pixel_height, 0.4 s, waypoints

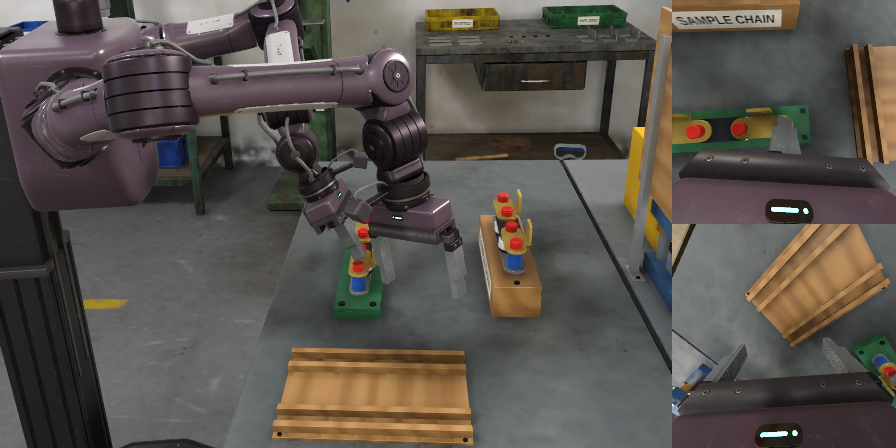R 98 501 905, 17 99 -3, -74 15 66, 110. L 14 583 1164, 45 88 -11, -23 0 -97, 0. Base. Camera 684, -2 41 91, 100 4 0

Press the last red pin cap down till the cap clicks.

R421280182 L347218156500500500539 B500500500
